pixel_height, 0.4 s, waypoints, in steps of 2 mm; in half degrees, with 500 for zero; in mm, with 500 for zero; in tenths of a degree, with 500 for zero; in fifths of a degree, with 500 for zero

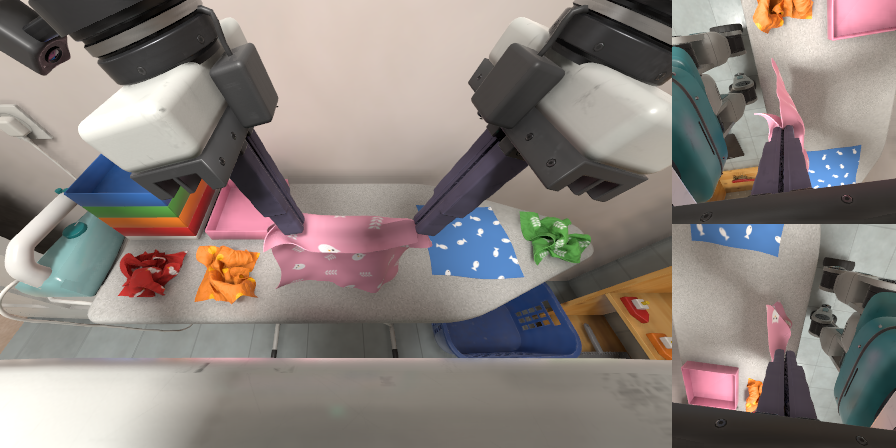R 108 211 152, -26 97 0, 0 0 -100, 2. L -52 211 153, 26 97 0, 0 0 100, 2. Base. Head 0 55. Camera 1344, 0 82 57, 100 0 0

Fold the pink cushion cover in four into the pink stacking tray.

R423220561500500499499 L292220561499500501498 B500500500 E500500
